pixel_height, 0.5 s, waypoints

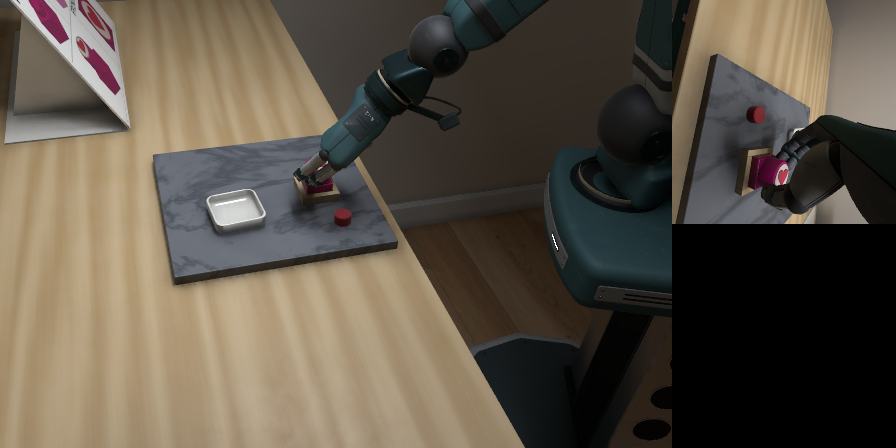R 8 565 810, -41 78 47, -59 17 -79, 32, tips 16 23 124, 20 70 125, 4 70 125. Camera 628, 3 64 77, 100 -5 0

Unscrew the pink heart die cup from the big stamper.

R318165063474541476512t500494500i500506500m500507500
